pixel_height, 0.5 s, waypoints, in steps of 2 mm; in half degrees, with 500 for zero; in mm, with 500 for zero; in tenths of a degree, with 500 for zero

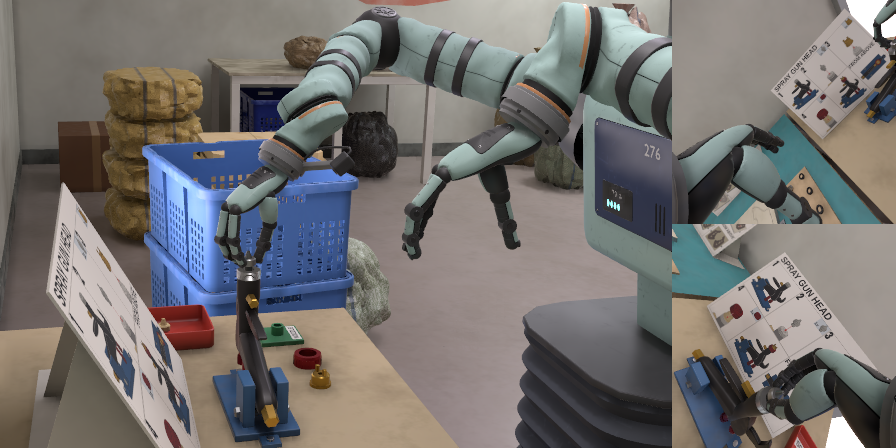R -97 361 1123, 0 100 0, -84 0 -54, 12, tips 13 27 104, 20 52 105, 6 52 105. L 126 239 813, 0 100 0, 96 0 27, 81, tips 13 10 103, 18 -89 104, 3 -90 105. Base. Camera 1350, 1 27 96, 100 -4 0

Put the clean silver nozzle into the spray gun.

R248260492500500500488t500509498i499496499m500495498 L462240556500500500500 B500500500
